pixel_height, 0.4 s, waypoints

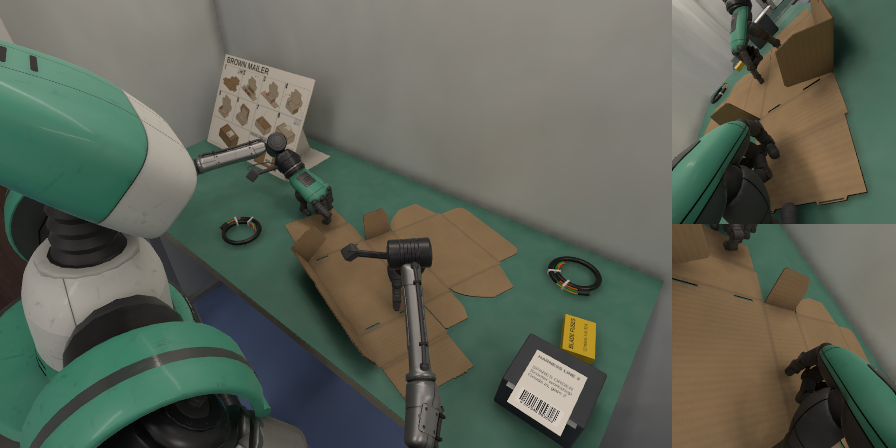R 103 654 591, 2 100 2, 17 -2 99, 65, tips 16 -10 122, 15 96 126, 6 44 74, -10 40 66, -21 39 60. L -79 667 832, 17 99 -4, -70 15 70, 33, tips 13 -13 108, 16 -78 108, 6 -44 74, -10 -40 66, -22 -39 59. Base. Camera 668, -3 63 77, 100 5 0

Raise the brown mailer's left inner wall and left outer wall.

R397288000497500501497t503502500i502498501m500500500r500500500l500500500 L319222001480503487484t507494498m500500500r500500500l501500500 B500500499
